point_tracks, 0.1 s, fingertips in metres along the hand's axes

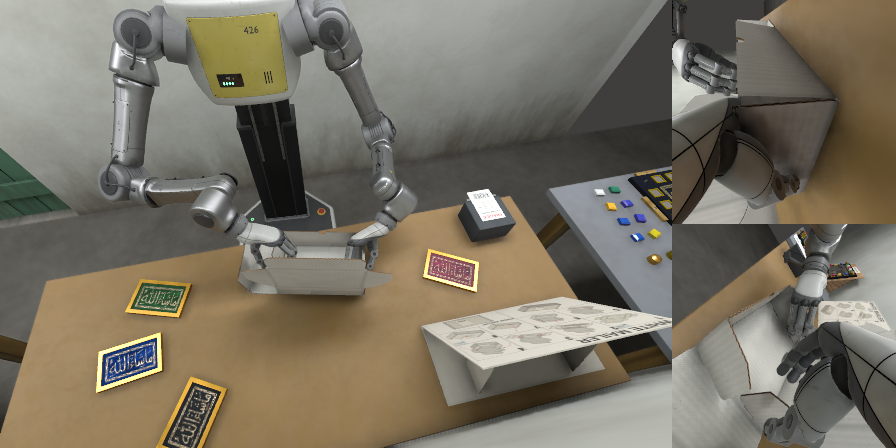R -166 104 888, 13 81 57, 99 -16 1, 52, tips 13 17 134, 25 85 135, 7 84 135, -11 85 131. L 75 138 923, 0 100 8, 100 -1 5, 10, tips 16 -37 134, 24 -62 135, 7 -64 135, -11 -62 131. Base. Camera 877, 0 -55 -83
0: (264.4, 225.7, 0.819)
1: (262.6, 262.6, 0.888)
2: (288.1, 258.4, 0.888)
3 thumb: (0.013, 0.017, 0.134)
4 index: (0.025, 0.085, 0.135)
5 middle: (0.007, 0.084, 0.135)
6 ring: (-0.011, 0.085, 0.131)
10: (361.1, 229.3, 0.913)
11: (366.2, 270.5, 0.923)
12: (355.9, 270.7, 0.922)
13 thumb: (0.016, -0.037, 0.134)
14 index: (0.024, -0.062, 0.135)
15 middle: (0.007, -0.064, 0.135)
16 ring: (-0.011, -0.062, 0.131)
base: (0.000, 0.000, 0.000)

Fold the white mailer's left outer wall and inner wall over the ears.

0: (265.2, 226.8, 0.820)
1: (263.2, 263.5, 0.888)
2: (288.8, 259.4, 0.889)
3 thumb: (0.013, 0.016, 0.134)
10: (361.3, 232.0, 0.927)
11: (366.2, 273.1, 0.931)
12: (355.6, 273.1, 0.930)
13 thumb: (0.016, -0.036, 0.134)
14 index: (0.024, -0.063, 0.135)
16 ring: (-0.010, -0.062, 0.131)
